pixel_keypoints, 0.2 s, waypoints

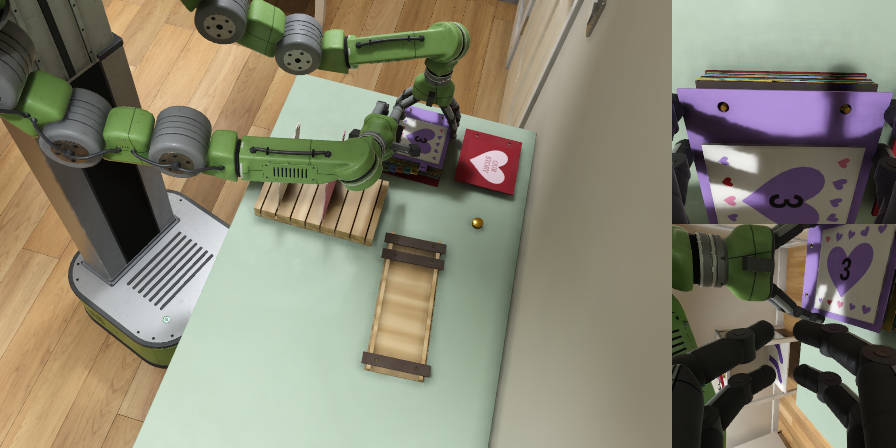R 118 -216 1345, 33 -44 84, -11 86 49, 12, tips 19 -14 146, 18 14 146, -18 14 146, -18 -14 146. L 214 -250 1535, -6 50 86, 96 28 -9, 126, tips 19 74 145, 18 -75 146, -18 -74 146, -18 75 146. Base. Camera 1219, 6 -52 -85

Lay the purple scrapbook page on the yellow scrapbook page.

R539374500556333499553359501t500500500i500500500m500500500r500500500 L596298506614360506559337505t500497501i500506502m500507502r500492502 B500500500
